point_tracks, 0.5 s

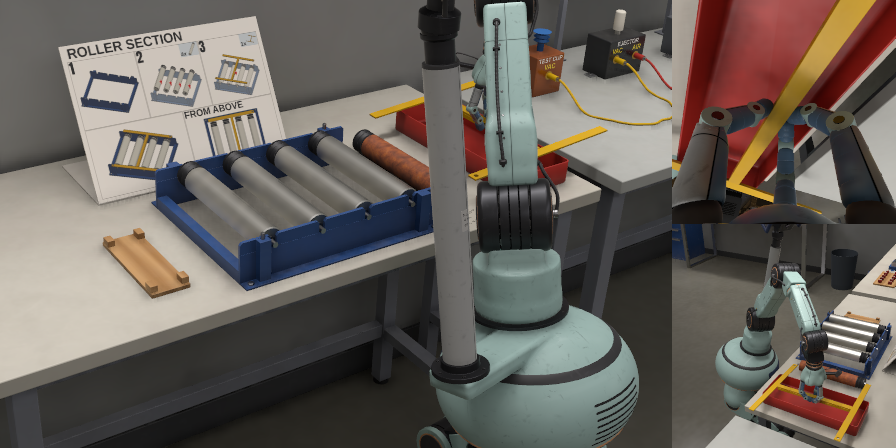R 323 -215 2255, -4 88 48, 83 -24 51, 11, tips 0 -21 146, 7 7 142, -7 7 142. Base. Camera 953, 4 -88 -48
0: (494.2, 67.7, 2.197)
1: (482.1, 122.8, 2.247)
2: (493.1, 120.0, 2.262)
3: (0.000, -0.021, 0.146)
4: (0.007, 0.007, 0.142)
5: (-0.007, 0.007, 0.142)
base: (0.000, 0.000, 0.000)

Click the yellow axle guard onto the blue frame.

0: (495.3, 62.9, 2.191)
1: (485.0, 117.7, 2.243)
2: (492.2, 116.0, 2.254)
3: (0.000, 0.004, 0.132)
4: (0.001, -0.009, 0.135)
5: (0.000, -0.010, 0.134)
